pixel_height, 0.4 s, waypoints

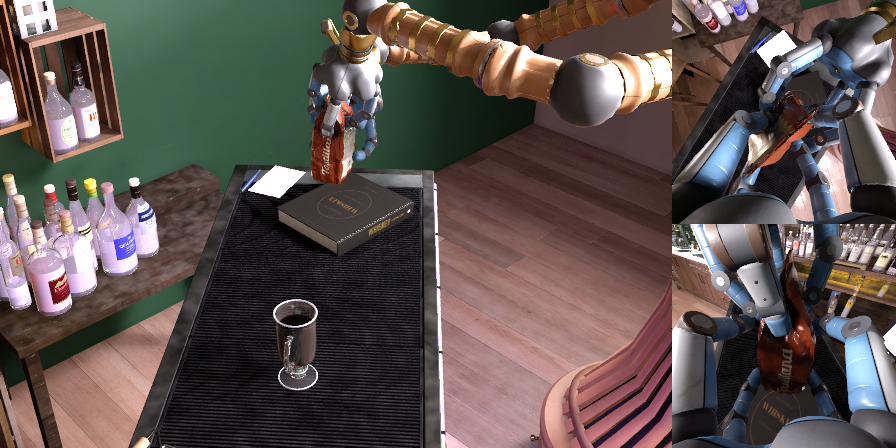R -4 791 1585, -27 31 -91, -67 62 41, 109, tips 0 -68 179, 57 0 179, 0 61 180, -59 0 179. L -6 734 1556, -19 90 40, 34 -32 88, 54, tips 0 38 177, 16 2 178, 2 -36 179, -16 -1 177. Camera 1023, 0 54 84, 100 1 0

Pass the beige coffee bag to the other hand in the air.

R337135233500500500465t500520500i496500500m500481499r502500500 L336116289500500500485t500490496i482498490m498521490r518501490
